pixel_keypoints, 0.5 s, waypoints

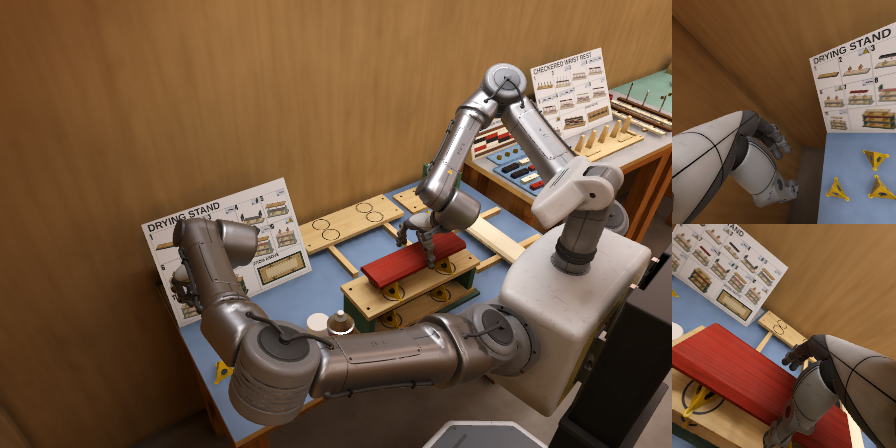R 207 76 1323, 1 78 62, -53 -53 67, 96, tips 9 -5 134, 26 107 135, 7 107 135, -11 44 70. L -283 166 1087, 1 78 62, 96 18 -24, 39, tips 14 -23 134, 26 -78 135, 7 -79 135, -10 -43 71. Base. Camera 1085, -1 -78 -62

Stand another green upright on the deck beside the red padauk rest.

R584473485594549484564510488t500500499i501501500m500500500r500499501 L358552500380617501357609499t500500500m500500500r500500499 B500500500
